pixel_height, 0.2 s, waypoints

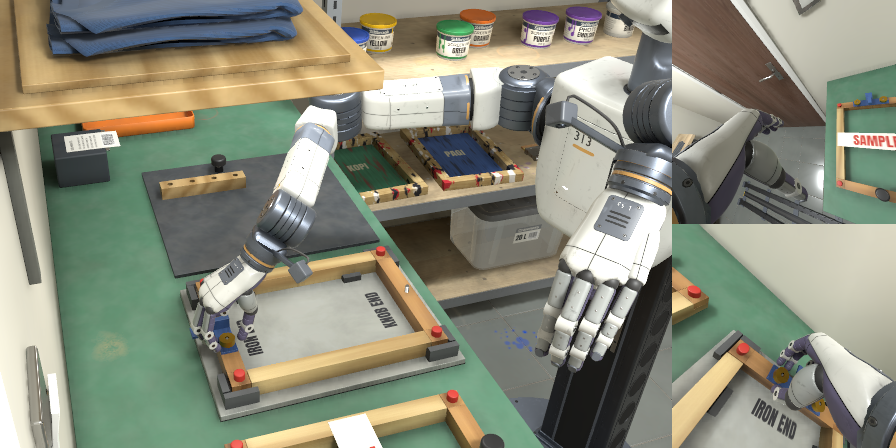R -133 862 949, 0 100 0, -90 0 -43, 30, tips 14 24 124, 24 70 125, 6 69 125, -10 40 66, -21 40 59. L 265 512 612, 0 100 0, 59 0 81, 96, tips 15 12 123, 21 -106 124, 4 -106 125, -13 -107 122, -28 -104 102. Base. Camera 924, 3 56 83, 100 -5 0

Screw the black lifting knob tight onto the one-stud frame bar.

R227337062500500500501t500500500i500500500m500500500r500500499l500500500 L571317412500502500500 B500500500
